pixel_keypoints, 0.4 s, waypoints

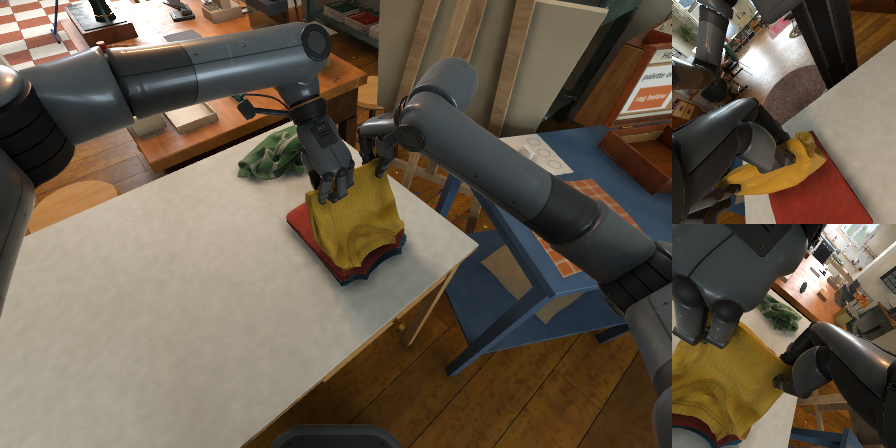R 76 -115 629, 1 63 77, -60 -61 51, 6, tips 16 31 124, 24 53 126, 6 56 125, -13 47 121. L -22 -54 580, -1 61 79, -61 -63 48, 4, tips 16 -31 125, 24 -50 125, 6 -53 125, -13 -49 122. Base. Head 0 52. Camera 1353, 0 -62 -79

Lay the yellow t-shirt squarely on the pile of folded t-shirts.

R523361626524433613518426606t503519494i499487495m500494498r500500500 L472401639473464614478472621t503478493i499509496m500506497r501501499 B500500500 E501500
